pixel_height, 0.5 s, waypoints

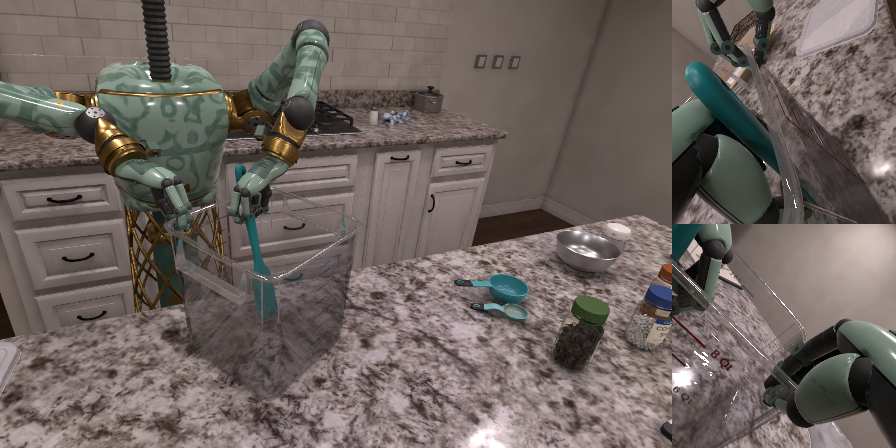R -213 310 562, 33 91 -23, 75 -41 -52, 0, tips 14 39 102, 18 48 104, 5 51 104. L -122 340 652, -7 100 0, 50 3 87, 8, tips 13 -25 89, 15 -54 91, 5 -38 53. Camera 529, 3 45 89, 100 -8 0

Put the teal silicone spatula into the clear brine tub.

R177225219t505527483i498477487m499487493 L249222185500500500515t500510502i498489500m500502506
